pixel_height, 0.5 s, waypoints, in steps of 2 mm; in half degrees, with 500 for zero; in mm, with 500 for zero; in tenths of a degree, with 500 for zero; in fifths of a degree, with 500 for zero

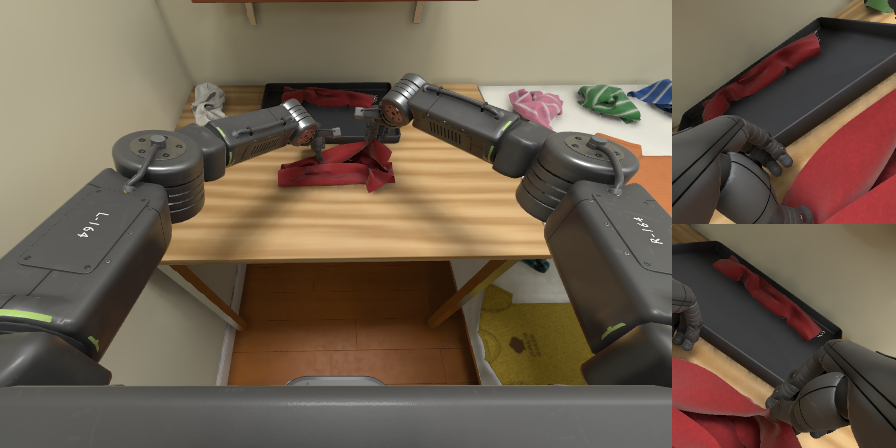R 85 494 572, -17 99 -1, -2 0 100, 0, tips 12 40 104, 19 43 106, 4 42 107, -10 38 102, -23 40 92. L -41 550 583, 18 98 1, 1 0 -100, 38, tips 13 -14 104, 18 -65 106, 3 -65 105, -11 -65 102, -23 -67 92. Base. Head 0 57. Camera 1436, 0 84 54, 100 0 0

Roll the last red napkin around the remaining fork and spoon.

Rt504527484i497483492m500488493r500500500l500500500 L320152441500500500499t500500500i500500500m500499500r500500500l500500500
